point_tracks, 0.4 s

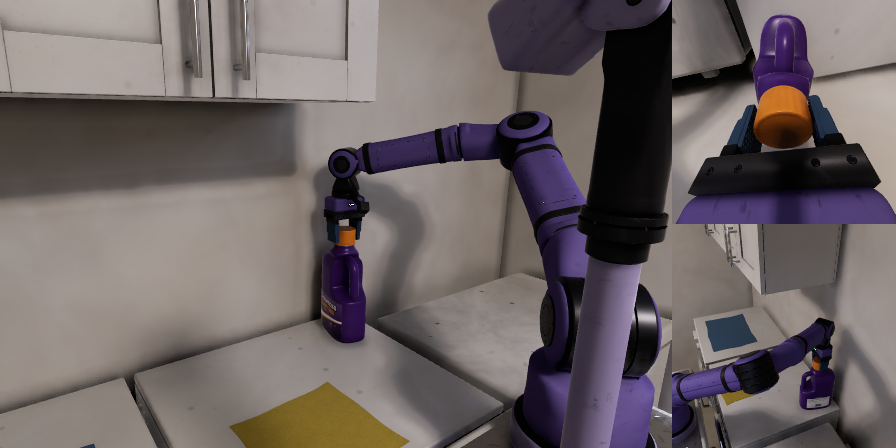R 20 30 1198, -3 97 24, -82 11 -57, 56. Camera 584, 1 -97 -24
0: (344.3, 189.0, 1.170)
1: (354.4, 232.7, 1.220)
2: (330.8, 236.5, 1.177)

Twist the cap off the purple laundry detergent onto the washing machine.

0: (345.3, 193.8, 1.171)
1: (345.1, 235.7, 1.233)
2: (342.4, 242.6, 1.169)
